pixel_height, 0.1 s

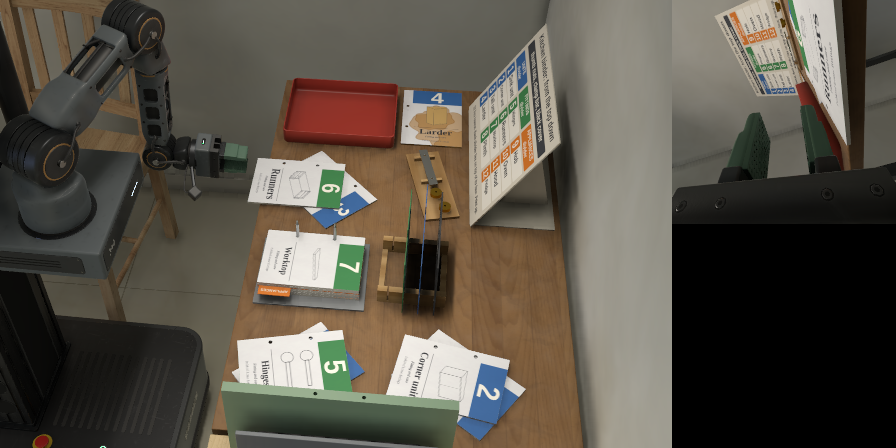R -213 1396 1529, 99 10 -5, -9 99 14, 32. Base. Camera 1464, 0 73 69, 100 0 0

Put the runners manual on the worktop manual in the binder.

R241163053486504492500 B500500500
